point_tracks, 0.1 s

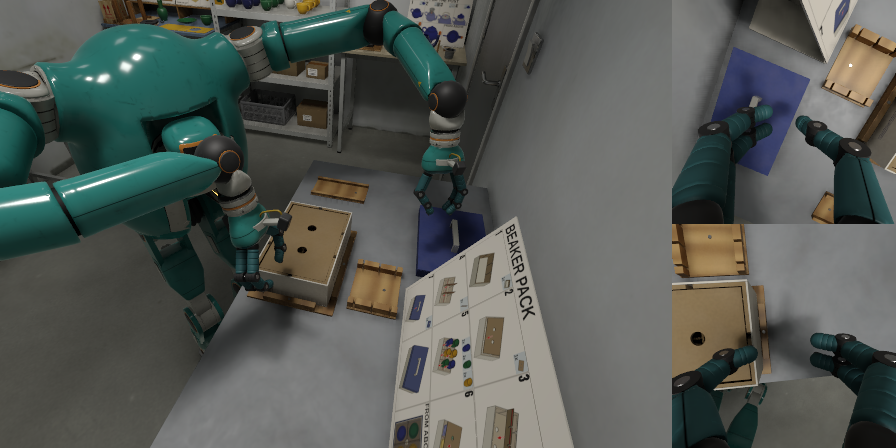R -120 92 640, 25 82 52, -26 58 -77, 53, tips 0 -36 133, 12 34 134, -12 35 134. L 237 -38 778, 7 88 46, -99 12 -7, 25, tips 0 22 146, 12 -20 147, -12 -21 147. Base. Camera 645, 3 -74 -67
0: (247.3, 219.8, 0.577)
1: (279.1, 259.2, 0.668)
2: (263.3, 285.9, 0.611)
3: (0.000, -0.036, 0.133)
4: (0.012, 0.034, 0.134)
5: (-0.012, 0.035, 0.134)
10: (442.2, 155.4, 0.723)
11: (428.6, 207.5, 0.777)
12: (447.6, 205.2, 0.780)
13: (0.000, 0.022, 0.146)
14: (0.012, -0.020, 0.147)
15: (-0.012, -0.021, 0.147)
base: (0.000, 0.000, 0.000)

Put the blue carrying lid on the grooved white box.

0: (220.0, 231.6, 0.540)
1: (259.7, 272.1, 0.629)
2: (239.6, 301.7, 0.572)
10: (457.1, 162.0, 0.753)
11: (439.2, 210.2, 0.811)
12: (458.5, 210.2, 0.810)
14: (0.012, -0.021, 0.147)
